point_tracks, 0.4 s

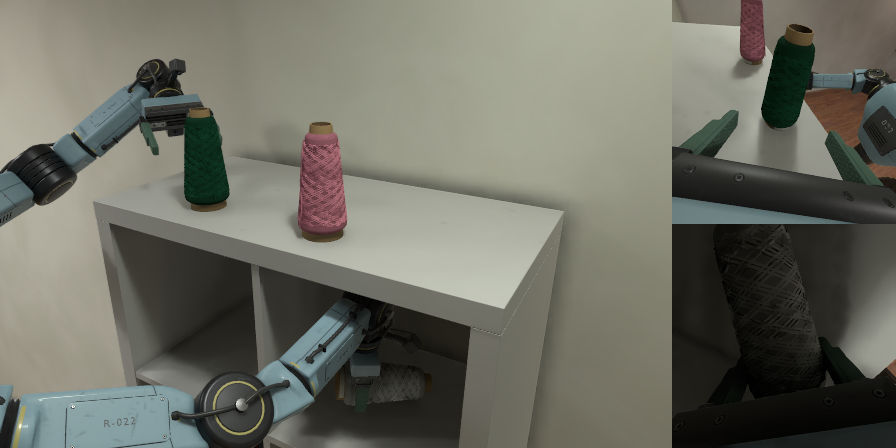R 43 298 998, -4 81 59, 5 59 -81, 79. L -283 -154 1020, 44 71 -56, -88 20 -44, 110. Camera 701, 0 -93 -37
0: (362.6, 339.5, 0.927)
1: (355.8, 362.1, 1.038)
2: (360.2, 406.5, 0.958)
10: (169.1, 105.0, 1.087)
11: (151.0, 146.6, 0.992)
12: (219.2, 137.4, 1.048)

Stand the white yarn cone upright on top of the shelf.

0: (354.2, 357.9, 0.872)
1: (355.5, 378.7, 0.983)
2: (362.1, 425.9, 0.907)
10: (169.0, 105.0, 1.086)
11: (150.9, 146.6, 0.991)
12: (219.1, 137.4, 1.048)
